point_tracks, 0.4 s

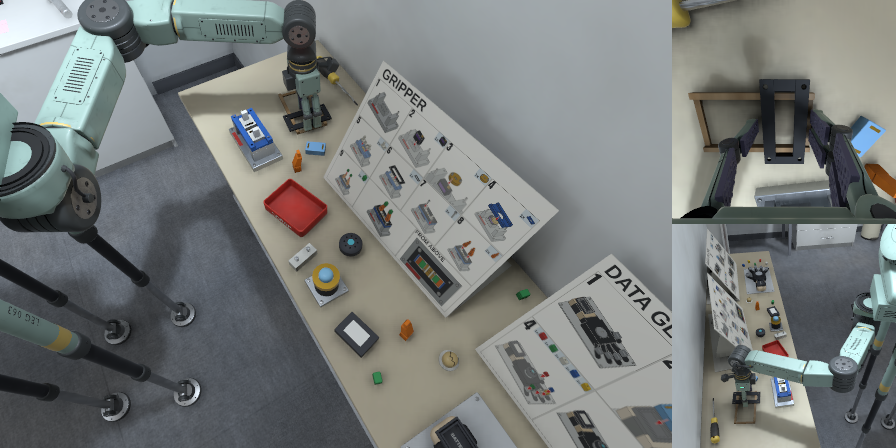R -74 -286 1032, 0 49 87, 38 80 -46, 65. Base. Camera 784, 0 -49 -87
0: (302.8, 73.9, 0.928)
1: (300.5, 101.1, 1.052)
2: (312.0, 123.3, 1.013)
base: (0.000, 0.000, 0.000)

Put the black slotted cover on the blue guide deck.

0: (302.7, 73.9, 0.928)
1: (301.9, 103.9, 1.046)
2: (310.4, 120.3, 1.018)
